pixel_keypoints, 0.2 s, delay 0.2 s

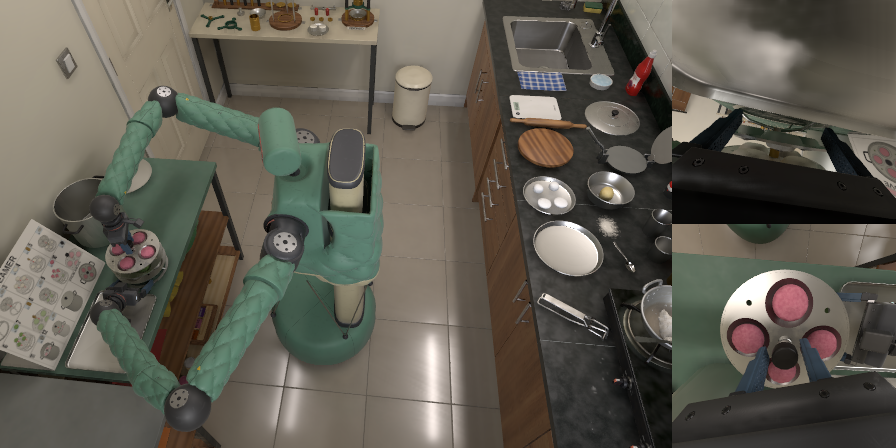R -736 76 1645, 2 60 80, 19 78 -59, 44. L -738 217 1692, 5 -36 93, -100 -3 5, 110. Base. Camera 2274, -2 -60 -80

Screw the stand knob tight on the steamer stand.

R281500500288525494300535505 L283611500 B500500500
